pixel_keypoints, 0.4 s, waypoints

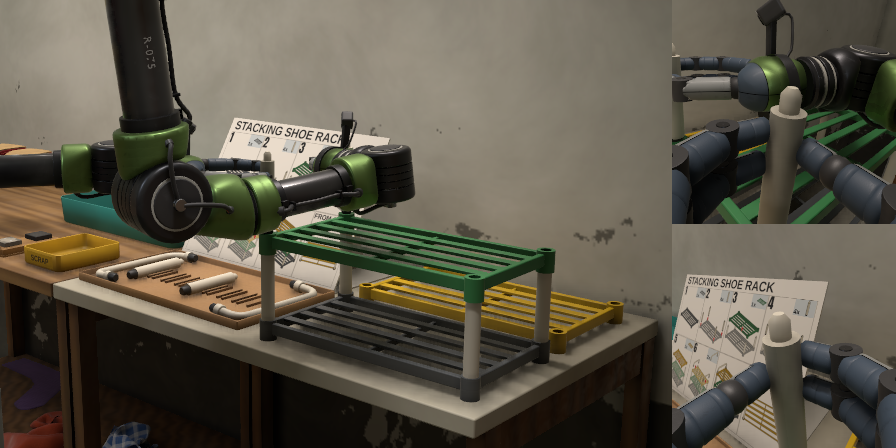R 16 -101 1715, 6 -13 99, 100 2 -6, 14, tips 0 -15 143, 12 16 146, -12 16 146. L -111 -71 1576, 99 2 10, 9 19 -98, 14, tips 0 15 144, 12 -15 145, -12 -16 146. Base. Camera 541, 1 -97 -22

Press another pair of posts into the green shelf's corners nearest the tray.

R505425501503415501514416501t500527486i500471485m500472486 L345435501426439506425436497t500473486i500527487m500528486 B500500500
